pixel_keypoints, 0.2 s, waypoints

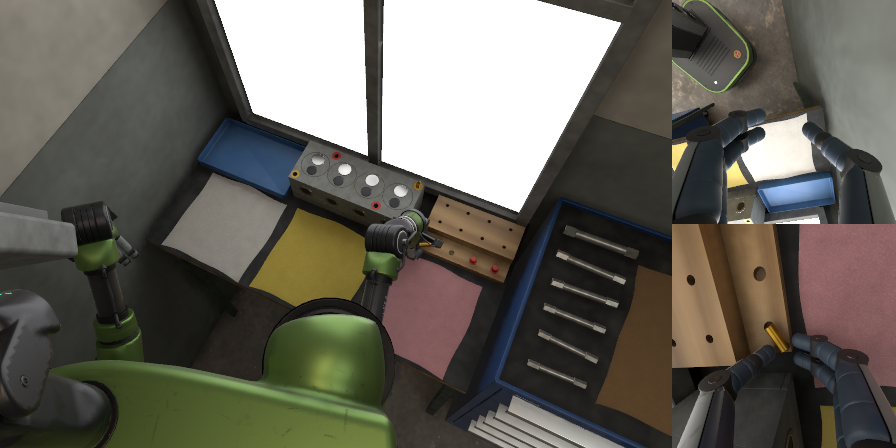R 210 49 1314, 30 33 89, -48 86 -15, 19, tips 0 -18 146, 12 17 146, -12 18 146. L -485 52 1166, 7 44 90, -69 -63 36, 40, tips 0 29 146, 12 -28 147, -12 -28 147. Base. Camera 1247, -7 -44 -90

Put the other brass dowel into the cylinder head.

R574507498585515500577539500t500499499i500500500m500500500 L260498500280521499292545501t500500500i500500500m500500500 B500500500
